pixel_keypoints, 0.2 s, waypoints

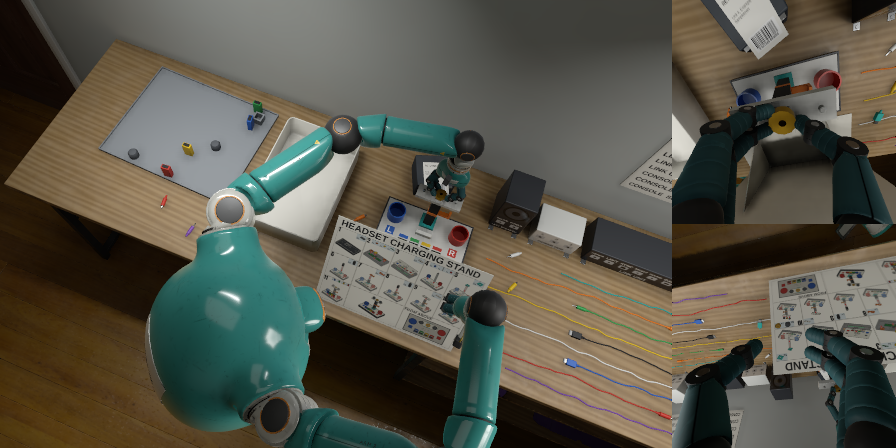R 298 209 1204, 7 21 97, -87 -46 17, 47, tips 0 -33 146, 12 31 146, -12 31 146. L 294 -84 1446, -8 43 90, 78 59 -21, 20, tips 0 19 145, 12 -18 146, -12 -18 146. Base. Camera 1492, 6 -41 -91

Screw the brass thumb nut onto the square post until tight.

R637630499t500500500i500499500m500500500 L617420501605460500604448502t500485494i500513495m500510496 B500500500
